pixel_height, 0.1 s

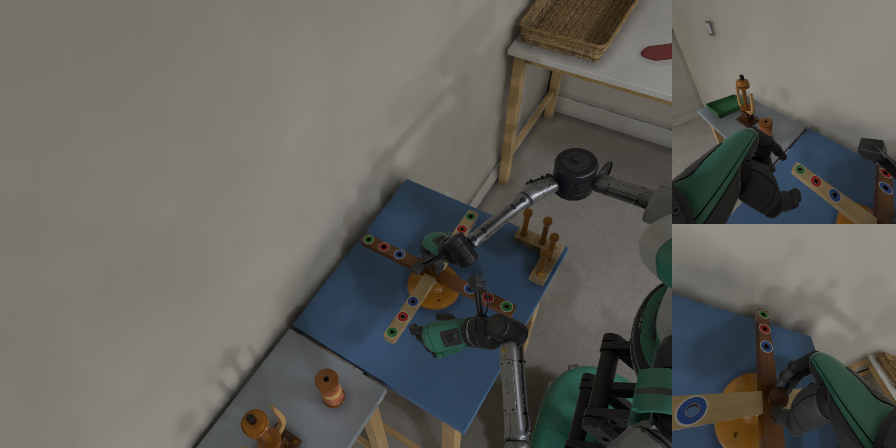R 67 1283 792, 0 100 -1, -38 1 93, 21, tips 14 27 125, 24 64 126, 6 63 125, -10 42 57, -22 41 52. L 32 1167 571, -21 77 61, 94 0 33, 28, tips 16 -17 125, 16 -77 126, 7 -43 74, -10 -40 66, -21 -39 59. Base. Camera 1401, -12 80 59, 99 15 0

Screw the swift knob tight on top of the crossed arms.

R432264117501537499486t500504499i499498499m500499500r500500500l500500500 L426322233500500500501t500500500i500500500m499500500r500500499l500500500 B500500500
